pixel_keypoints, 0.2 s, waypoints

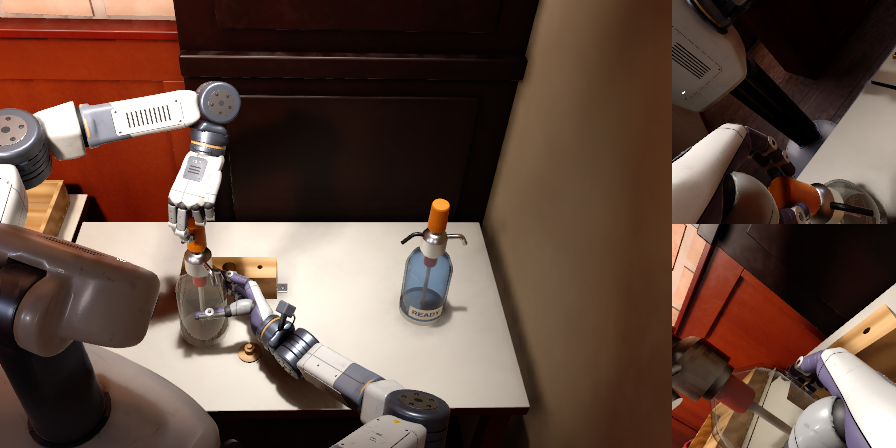R -249 136 1317, -99 -10 5, 11 -68 72, 89, tips 15 -8 124, 21 97 127, 4 95 126, -12 96 123, -28 104 102. L -253 2 1190, -3 73 68, 32 -64 70, 30, tips 20 -25 124, 23 -69 125, 6 -70 125, -10 -43 56, -22 -42 51. Base. Camera 1884, 4 -73 -69

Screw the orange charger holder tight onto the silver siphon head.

R434612501367631505379576497t498527503i500495501m500484499r500495500l500500500 L349421500359483504354518496t496507500i500494501m500495500r500501504l500501503 B500500500
